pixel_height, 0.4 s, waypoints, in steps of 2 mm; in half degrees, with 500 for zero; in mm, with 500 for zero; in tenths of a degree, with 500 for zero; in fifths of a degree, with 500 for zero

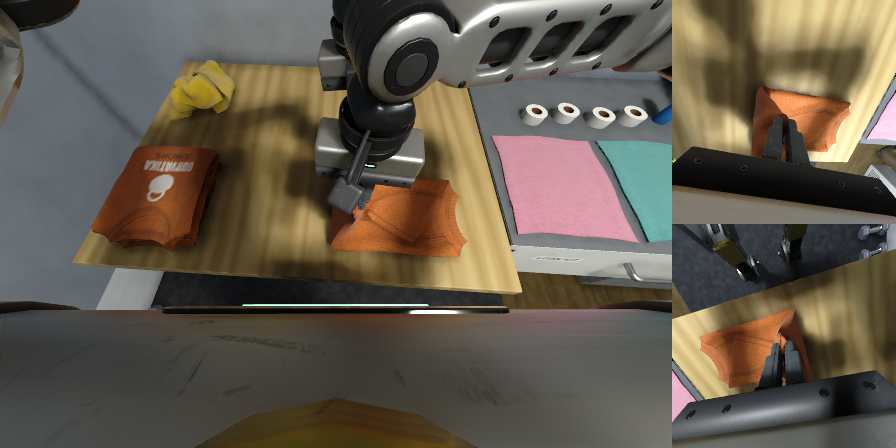R 30 299 186, -5 100 0, -99 -5 12, 6. L 48 299 351, 14 99 -1, 98 -14 -12, 7. Base. Head 0 64. Camera 1326, 0 90 44, 100 0 0

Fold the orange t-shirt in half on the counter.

R342198513500493501501 L345118513499492500501 B500500462
